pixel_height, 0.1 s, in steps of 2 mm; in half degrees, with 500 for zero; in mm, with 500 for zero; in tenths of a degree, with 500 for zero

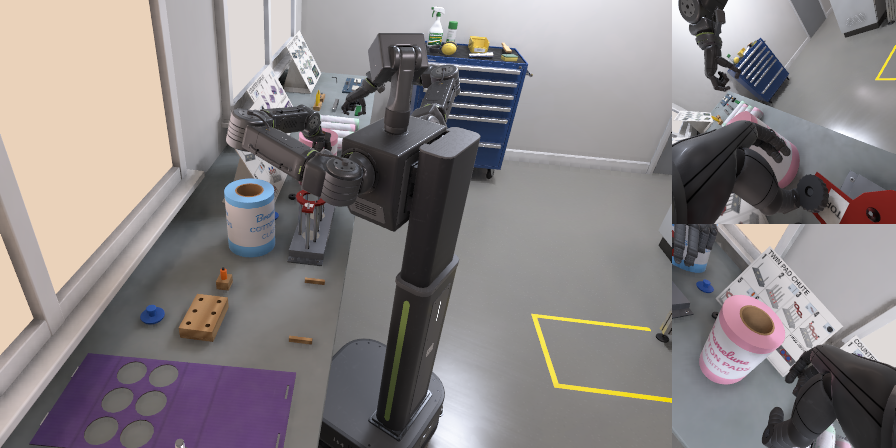R 106 690 1852, 0 100 0, -100 0 -6, 20, tips 14 16 91, 14 61 91, 5 36 62, -9 33 56, -18 33 50. L -10 736 1542, 0 100 0, -45 0 -89, 39, tips 9 -17 104, 20 -68 105, 5 -68 105, -9 -34 55, -18 -33 50. Base. Camera 1735, 3 55 84, 100 -5 0

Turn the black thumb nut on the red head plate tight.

R353115523500500500501t500499500i500500500m500500499r500501499l500500500 L323157500500499500499t510499501i500500500m500499500r500500500l500500499 B500500500
